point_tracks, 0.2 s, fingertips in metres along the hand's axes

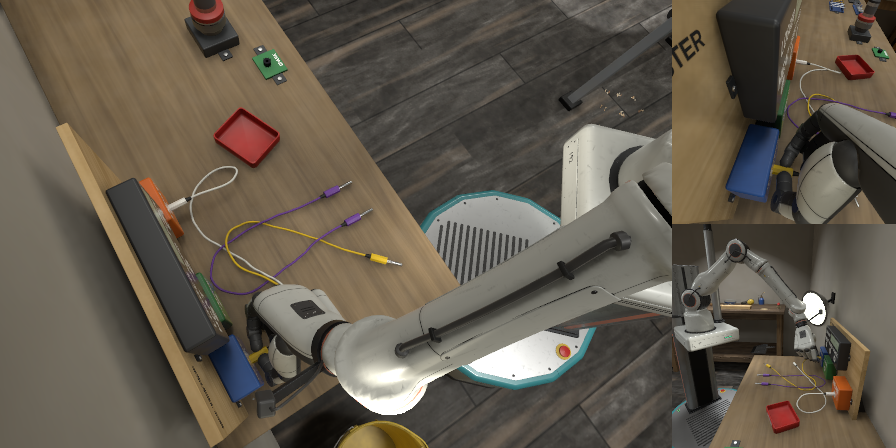R -120 207 669, -37 63 68, -41 -77 49, 0, tips 22 52 154, 26 79 156, 9 63 89, -15 61 79, -31 59 72. Base. Camera 745, 9 -33 -94
0: (281.0, 317.9, 0.587)
1: (261.1, 360.1, 0.664)
2: (257.1, 348.4, 0.674)
3 thumb: (0.022, 0.052, 0.154)
4 index: (0.026, 0.079, 0.156)
5 middle: (0.009, 0.063, 0.089)
6 ring: (-0.015, 0.061, 0.079)
7 little: (-0.031, 0.059, 0.072)
base: (0.000, 0.000, 0.000)

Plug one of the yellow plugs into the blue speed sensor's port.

0: (274.1, 322.3, 0.584)
1: (254.6, 363.7, 0.661)
2: (250.7, 351.7, 0.671)
3 thumb: (0.028, 0.078, 0.140)
4 index: (0.031, 0.055, 0.141)
5 middle: (0.009, 0.063, 0.090)
